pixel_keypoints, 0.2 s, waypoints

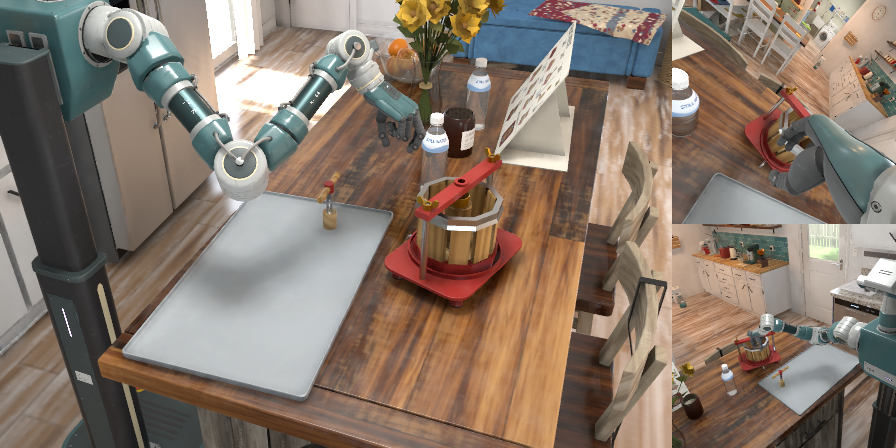R 131 -171 1451, 3 82 57, 94 18 -30, 38, tips 15 20 125, 24 73 126, 6 74 125, -10 40 66, -22 39 59. Base. Camera 904, -2 -83 -56

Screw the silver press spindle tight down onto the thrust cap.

R533315517521390516544395517t500500500m499501500r500500499l500500500 B500500500
